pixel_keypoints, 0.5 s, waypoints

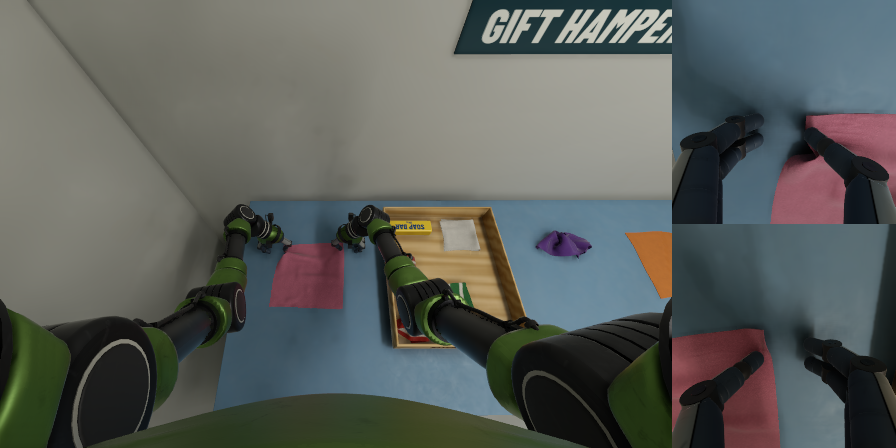R 46 90 1061, 0 46 89, 100 -1 0, 42, tips 0 -31 146, 12 29 147, -12 29 147. L -224 92 1061, 0 47 88, 100 0 0, 42, tips 0 30 146, 12 -29 147, -12 -29 146. Base. Head 0 60. Camera 989, 0 -49 -87

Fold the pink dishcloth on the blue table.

R518511484506532486525532486t500498500i500502500m500502500 L428512484444533486425533486t500502500i500498500m500498500 B500500500 E500500
